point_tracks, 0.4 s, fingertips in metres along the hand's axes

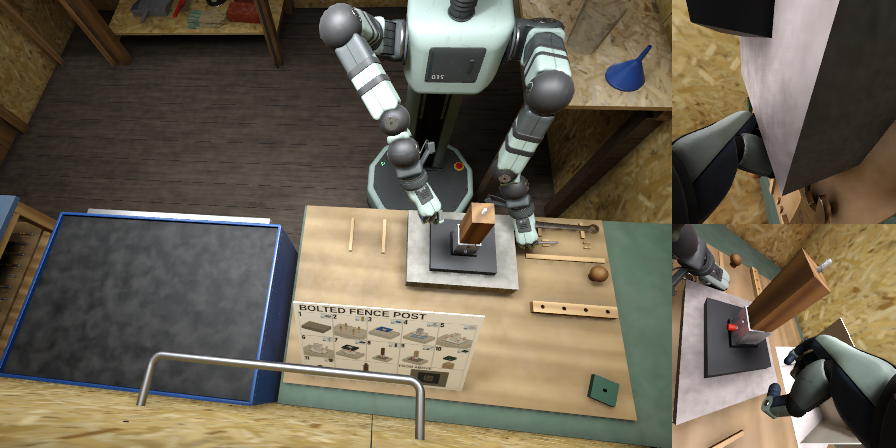R 229 -26 978, 9 38 92, 56 75 -36, 20, tips 14 17 90, 14 62 92, 5 36 62, -8 34 56. L 570 52 1132, 61 34 71, 9 -93 37, 0, tips 10 -28 104, 20 -40 101, 6 -37 57, -8 -34 51. Base. Camera 1136, -9 -38 -92
0: (431.8, 191.0, 0.868)
1: (419.9, 207.0, 0.985)
2: (430.0, 218.4, 0.971)
3 thumb: (0.014, 0.017, 0.090)
4 index: (0.014, 0.062, 0.092)
5 middle: (0.005, 0.036, 0.062)
6 ring: (-0.008, 0.034, 0.056)
10: (516.8, 227.1, 1.047)
11: (527.7, 237.5, 1.136)
12: (528.3, 243.9, 1.129)
13 thumb: (0.010, -0.028, 0.104)
14 index: (0.020, -0.040, 0.101)
15 middle: (0.006, -0.037, 0.057)
16 ring: (-0.008, -0.034, 0.051)
base: (0.000, 0.000, 0.000)

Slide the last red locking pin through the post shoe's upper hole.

0: (432.0, 190.8, 0.868)
1: (420.1, 206.8, 0.985)
2: (430.1, 218.2, 0.971)
3 thumb: (0.014, 0.016, 0.090)
4 index: (0.014, 0.062, 0.091)
5 middle: (0.005, 0.037, 0.062)
6 ring: (-0.008, 0.034, 0.055)
10: (517.1, 227.3, 1.048)
11: (527.6, 235.0, 1.140)
12: (528.8, 247.0, 1.126)
13 thumb: (0.012, -0.021, 0.104)
14 index: (0.011, -0.067, 0.105)
15 middle: (0.006, -0.037, 0.061)
16 ring: (-0.008, -0.034, 0.054)
